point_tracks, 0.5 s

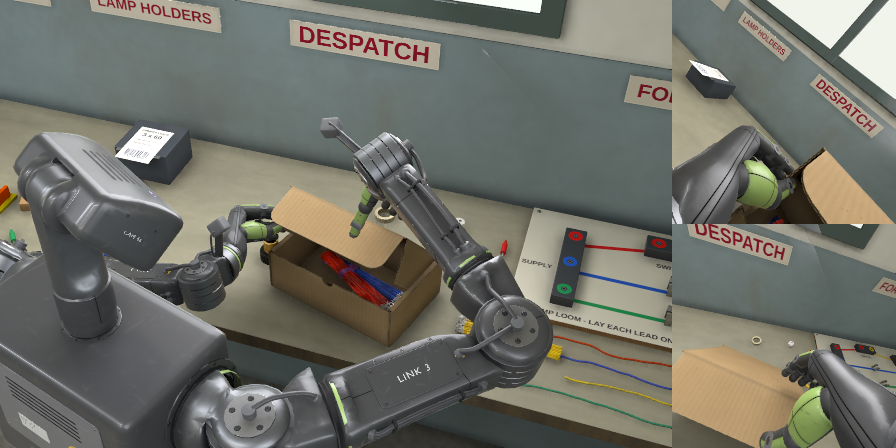R 59 -11 1375, -29 64 71, 61 -44 66, 76, tips 15 1 124, 21 92 125, 4 92 126, -13 92 121, -27 91 109. L -91 -11 1524, 86 -17 48, 47 61 -64, 0, tips 15 -37 124, 20 -53 126, 4 -52 125, -13 -48 121, -28 -49 109. Base. Camera 1114, 0 -76 -64
0: (398.6, 163.4, 1.290)
1: (354.1, 229.5, 1.344)
2: (389.7, 203.0, 1.407)
3: (0.015, 0.001, 0.124)
4: (0.021, 0.092, 0.125)
5: (0.004, 0.092, 0.126)
6: (-0.013, 0.092, 0.121)
7: (-0.027, 0.091, 0.109)
10: (219.6, 228.6, 1.467)
11: (285.6, 219.9, 1.518)
12: (280.5, 213.0, 1.530)
13: (0.015, -0.037, 0.124)
14: (0.020, -0.053, 0.126)
15: (0.004, -0.052, 0.125)
16: (-0.013, -0.048, 0.121)
17: (-0.028, -0.049, 0.109)
base: (0.000, 0.000, 0.000)

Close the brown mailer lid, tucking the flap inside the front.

0: (358.0, 150.7, 1.352)
1: (323.7, 221.7, 1.393)
2: (357.4, 198.0, 1.461)
4: (0.021, 0.093, 0.125)
5: (0.004, 0.092, 0.125)
6: (-0.013, 0.092, 0.122)
7: (-0.028, 0.094, 0.108)
10: (219.3, 228.7, 1.470)
11: (285.2, 220.9, 1.521)
12: (280.3, 214.0, 1.534)
13: (0.020, -0.055, 0.118)
14: (0.020, -0.042, 0.121)
15: (0.004, -0.048, 0.123)
16: (-0.012, -0.046, 0.121)
